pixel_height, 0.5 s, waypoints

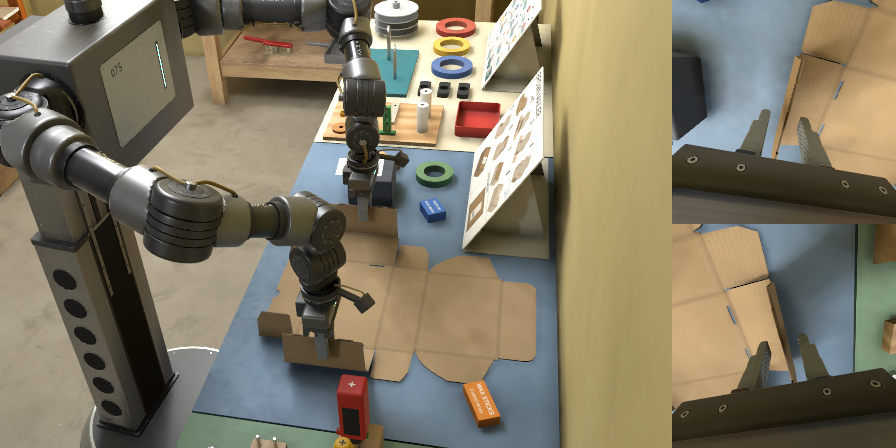R -74 1014 968, 0 100 0, -21 0 -98, 36. L 11 1013 1375, 0 100 1, -21 1 -98, 36. Base. Camera 1103, -3 61 79, 100 6 0

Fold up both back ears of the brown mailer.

R362331123504500500500 L394201124496500501500 B500500500
